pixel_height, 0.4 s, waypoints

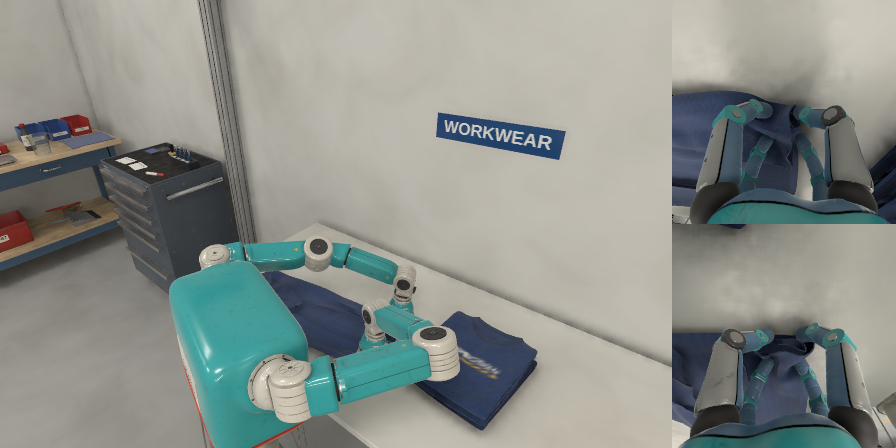R 70 999 920, -8 100 6, -98 -6 -19, 36, tips 0 -24 123, 27 0 123, 0 25 124, -26 0 123. L 175 1000 1079, -6 100 6, 98 5 19, 38, tips 0 23 123, 26 0 123, 0 -28 123, -28 0 123. Base. Camera 1014, -2 48 88, 100 4 0

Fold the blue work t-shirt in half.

R369361015500500500484t500508500i493500500m500492499r508500500 L396325013500500500486t500492500i492500500m500507500r506500500 B500500500
